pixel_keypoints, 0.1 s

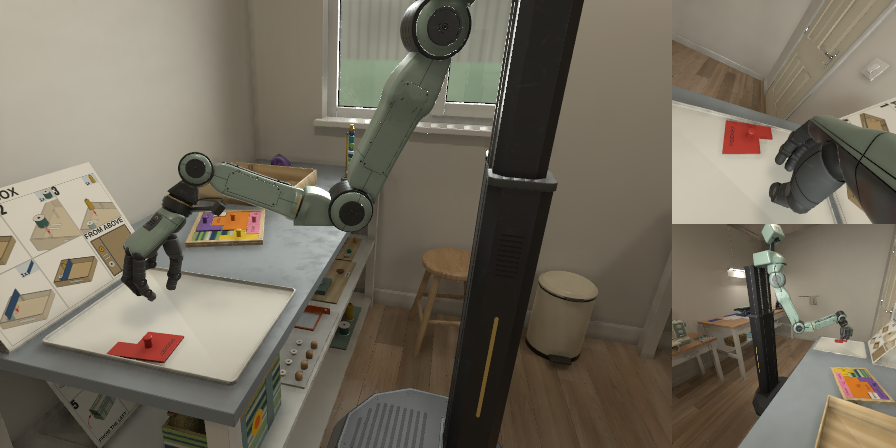R -376 134 901, -2 92 39, -71 26 -66, 28, tips 19 33 149, 31 80 150, 8 80 150, -13 48 79. Base. Camera 551, 2 -93 -38

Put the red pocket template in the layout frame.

R308536438328609443305624438t500500500i500501500m500500500r500501500 B500500500
